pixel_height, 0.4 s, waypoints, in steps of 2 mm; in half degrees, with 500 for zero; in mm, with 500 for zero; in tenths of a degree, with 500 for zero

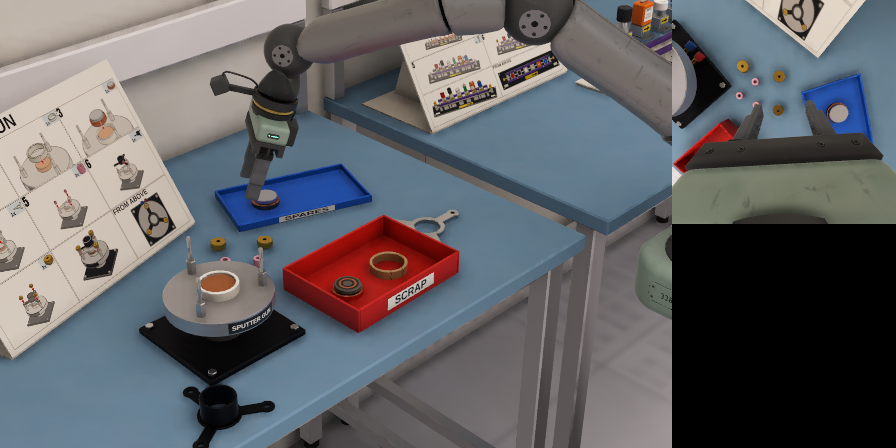R -148 836 1536, -31 95 -5, -17 0 98, 61. Base. Camera 1810, -1 51 86, 100 2 0

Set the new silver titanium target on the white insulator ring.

R264180456500502500500 B500500500
